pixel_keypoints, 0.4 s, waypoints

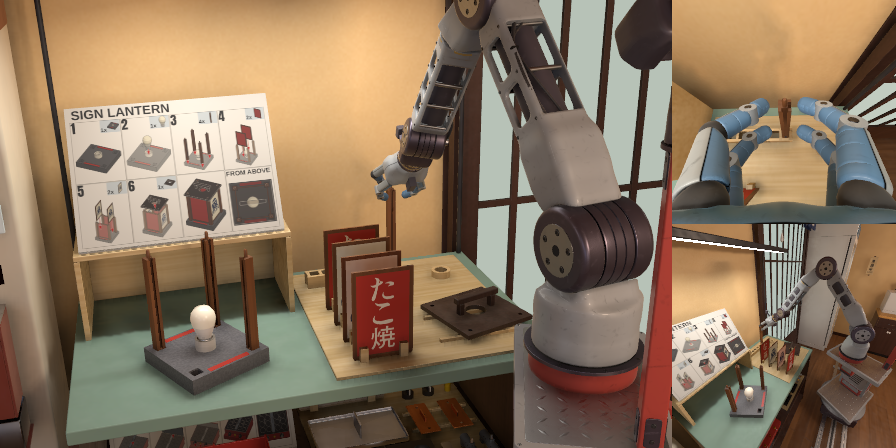R 130 -82 1853, -17 34 93, 97 -11 22, 31, tips 18 -23 146, 18 23 147, -18 23 147, -18 -23 147. Base. Camera 1621, -3 -93 -36

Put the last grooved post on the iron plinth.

R567420516545452516563448515t500500500i500499500m500499500r500501500 B500500500
